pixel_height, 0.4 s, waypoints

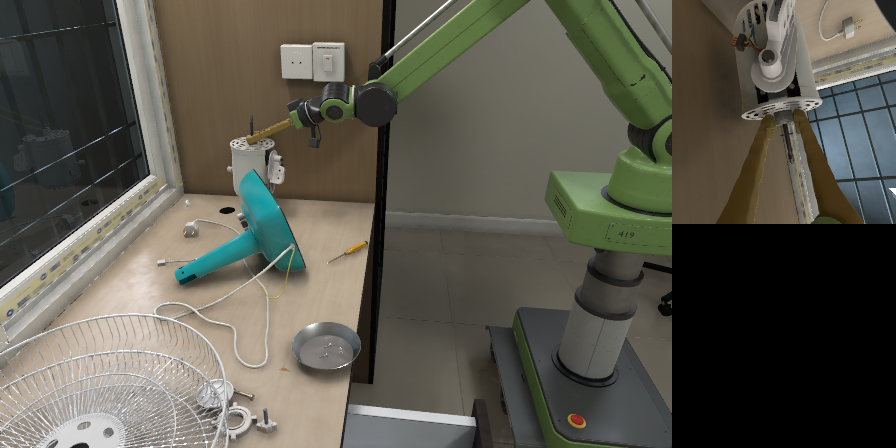R -220 383 1252, -86 44 27, -31 -1 -95, 28. Camera 606, 0 46 89, 100 0 0

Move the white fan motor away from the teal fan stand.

R265146192500500500473
